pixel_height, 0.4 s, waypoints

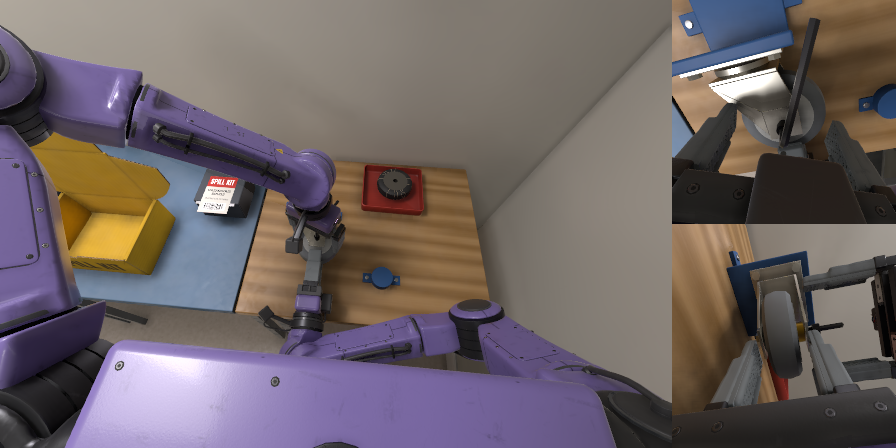R -46 591 241, 9 0 100, 0 -100 0, 49. L -42 549 283, 1 100 3, 87 1 -49, 94. Base. Head 5 60. Camera 658, 0 87 50, 100 0 0

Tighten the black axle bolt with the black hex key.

R317274067499502503500 L331226132497500500500 B500500500
